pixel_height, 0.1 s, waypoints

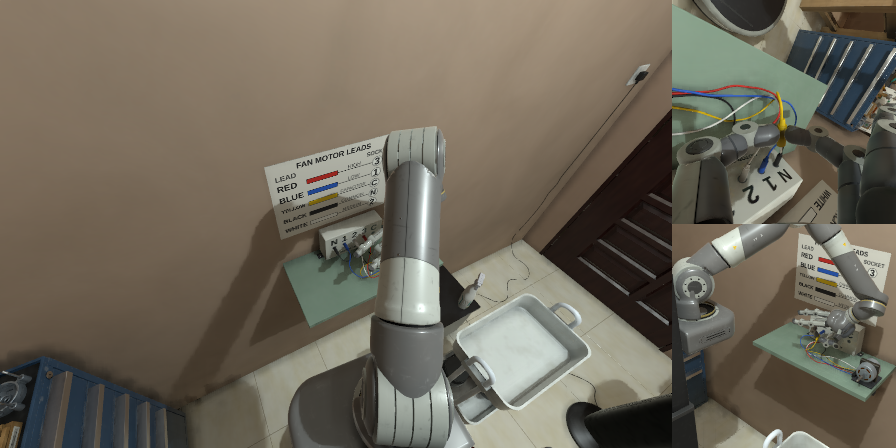R 136 756 541, -57 72 -39, -44 -67 -60, 5, tips 0 -17 157, 30 115 165, 0 11 160, -30 116 163. Base. Camera 857, 0 73 68, 100 0 0

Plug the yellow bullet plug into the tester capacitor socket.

R379246089481529507495t500504499i500505496m500495498r500498502 B500500500
